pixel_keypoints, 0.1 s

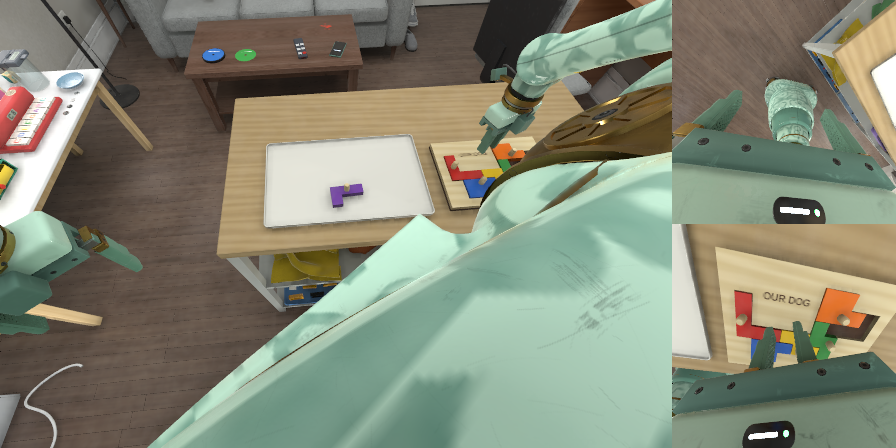R 379 -196 676, 0 46 89, 88 -42 22, 25. L -323 88 352, 0 47 88, 75 -58 31, 110. Head -41 62. Camera 588, 0 -47 -88

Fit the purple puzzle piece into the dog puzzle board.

R651327490620393489634382491 L147550500300553500196652500
